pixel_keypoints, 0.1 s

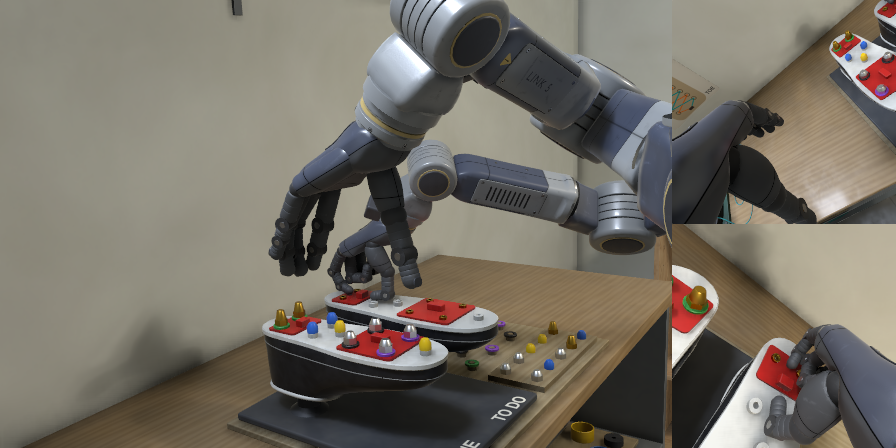R 41 117 1088, 3 97 22, -79 -11 60, 20, tips 17 23 107, 17 72 107, 7 43 69, -10 41 59, -22 39 54. L 18 39 640, 7 98 20, 77 8 -64, 96, tips 15 12 123, 21 -106 124, 4 -106 125, -13 -107 122, -28 -104 102. Base. Camera 482, -6 -98 -20

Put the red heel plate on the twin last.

R524499500537615499514607501t500500500i500500501m500500505r500500503l500500501 L511365500 B500500500
